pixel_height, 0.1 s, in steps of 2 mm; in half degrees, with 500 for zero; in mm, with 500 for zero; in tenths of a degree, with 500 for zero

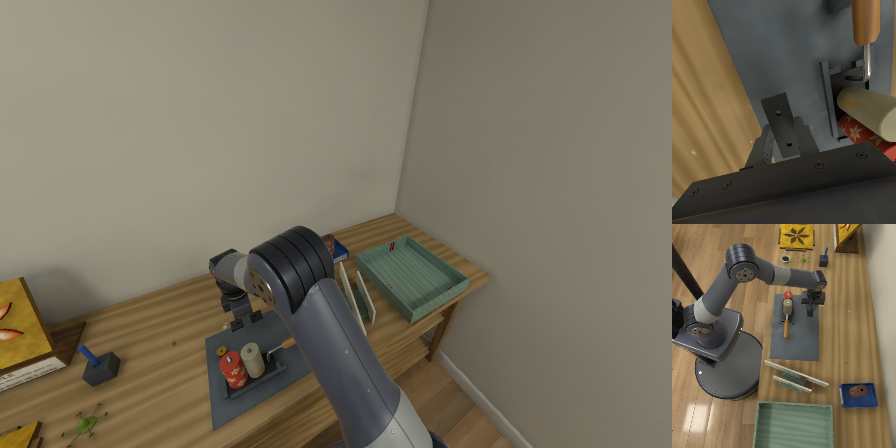R -275 622 419, 0 100 0, 50 0 -87, 31. Base. Camera 1529, 0 55 84, 100 0 0

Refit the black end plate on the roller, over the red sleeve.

R242313476500500500490 B500500500
